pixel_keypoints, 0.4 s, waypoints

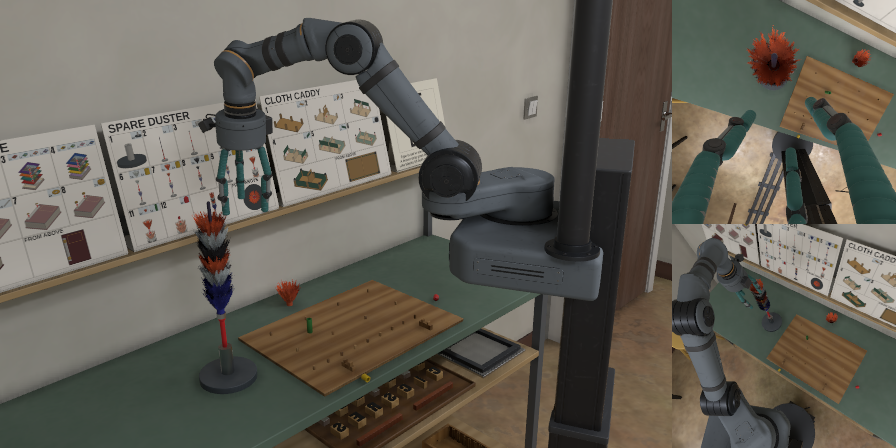R -197 -45 1406, -3 88 47, -25 -46 85, 79. Base. Camera 888, -4 -94 -35

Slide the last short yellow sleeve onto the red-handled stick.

R421417521433501530418492497 B500500500
